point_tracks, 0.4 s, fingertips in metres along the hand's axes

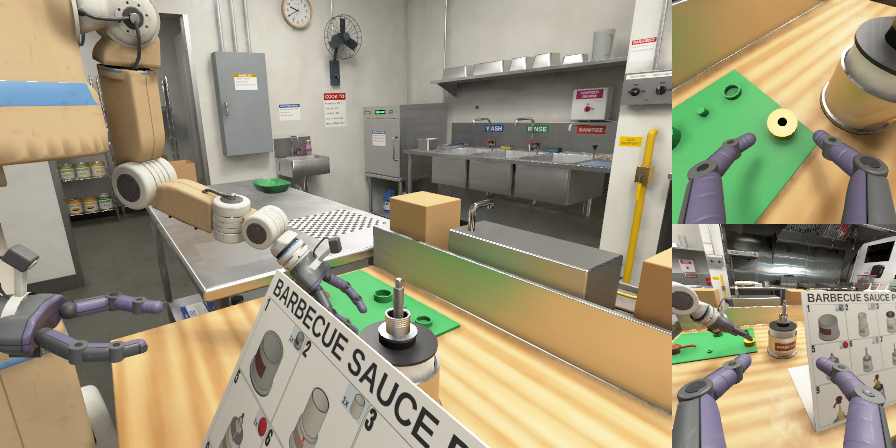R -230 120 464, 96 9 25, 22 26 -94, 75, tips 0 -46 146, 0 45 146. L 37 172 720, 71 71 3, -24 28 -93, 66, tips 0 42 146, 0 -41 147. Camera 436, -5 -96 -28
0: (23.7, 321.2, 0.434)
1: (150.3, 305.9, 0.508)
2: (130.8, 346.2, 0.419)
3 thumb: (0.000, -0.046, 0.146)
4 index: (0.000, 0.045, 0.146)
10: (309.0, 270.4, 0.717)
11: (350.3, 328.5, 0.680)
12: (359.4, 305.3, 0.760)
13 thumb: (0.000, 0.042, 0.146)
14 index: (0.000, -0.041, 0.147)

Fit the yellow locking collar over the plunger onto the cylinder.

0: (23.6, 321.3, 0.433)
1: (150.2, 305.9, 0.508)
2: (130.8, 346.2, 0.419)
10: (309.9, 272.6, 0.720)
11: (351.4, 330.5, 0.683)
12: (360.0, 306.9, 0.764)
14 index: (0.000, -0.042, 0.147)
